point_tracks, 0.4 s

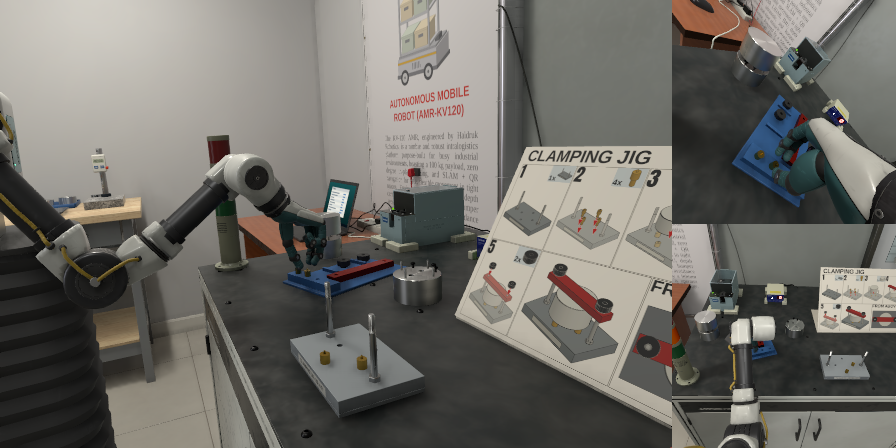R -63 76 937, 15 97 19, 72 -24 65, 16, tips 15 31 124, 24 62 126, 7 62 125, -10 41 66, -21 39 60. Base. Camera 282, -6 -98 -19
0: (295.1, 202.8, 0.914)
1: (297.7, 262.4, 0.925)
2: (311.2, 257.3, 0.949)
3: (0.015, 0.031, 0.124)
4: (0.024, 0.062, 0.126)
5: (0.007, 0.062, 0.125)
6: (-0.010, 0.041, 0.066)
7: (-0.021, 0.039, 0.060)
base: (0.000, 0.000, 0.000)

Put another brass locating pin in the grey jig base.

0: (296.0, 211.1, 0.917)
1: (298.6, 270.4, 0.929)
2: (312.0, 265.2, 0.952)
3: (0.015, 0.032, 0.124)
5: (0.007, 0.063, 0.125)
6: (-0.010, 0.041, 0.065)
